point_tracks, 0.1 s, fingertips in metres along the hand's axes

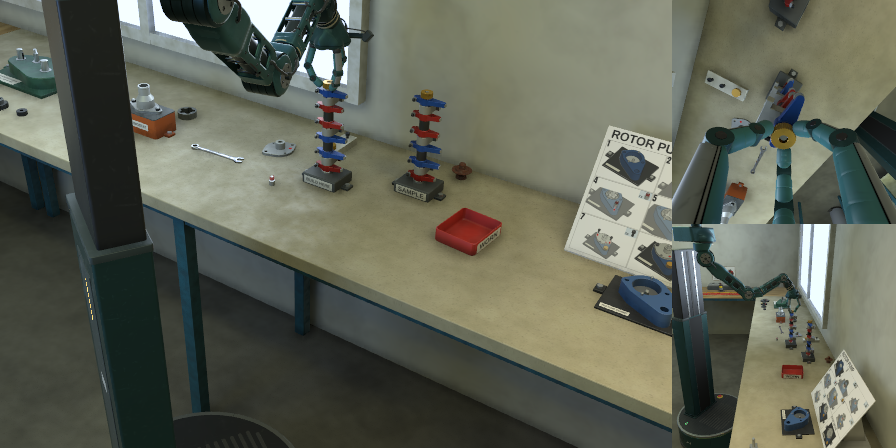R -17 -350 1977, -2 85 53, -57 43 -71, 28, tips 0 -23 152, 18 11 153, -19 11 152. Base. Camera 1037, 2 -85 -53
0: (328.9, 33.3, 1.913)
1: (333.5, 77.8, 1.993)
2: (322.4, 83.7, 1.960)
3 thumb: (0.000, -0.023, 0.152)
4 index: (0.018, 0.011, 0.153)
5 middle: (-0.019, 0.011, 0.152)
base: (0.000, 0.000, 0.000)

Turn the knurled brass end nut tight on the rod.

0: (328.8, 33.4, 1.913)
1: (331.4, 79.1, 1.987)
2: (324.5, 82.7, 1.966)
3 thumb: (0.000, -0.014, 0.149)
4 index: (0.011, 0.006, 0.149)
5 middle: (-0.011, 0.006, 0.148)
